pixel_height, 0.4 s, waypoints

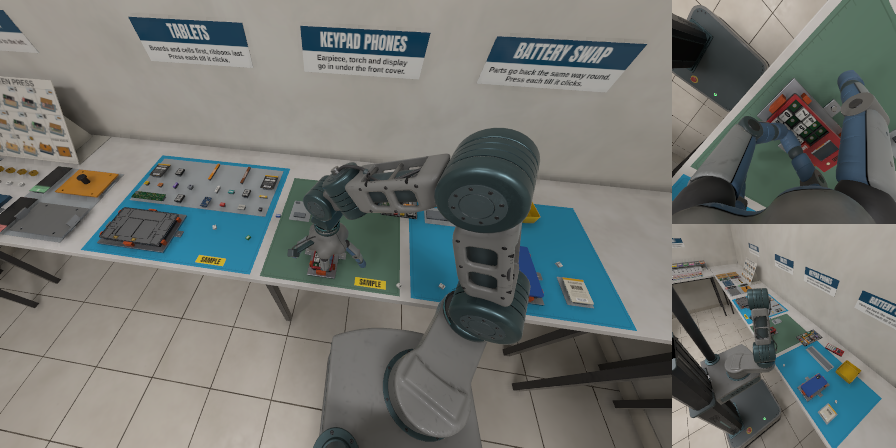R -21 642 346, 0 100 1, 15 -1 99, 0, tips 0 -6 155, 98 0 156, 0 6 155, -97 0 156. Base. Camera 692, 0 81 59, 100 0 0

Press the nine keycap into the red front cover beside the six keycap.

R328258051499500500501t500494502i522500486m500506502r477500485 B500500500
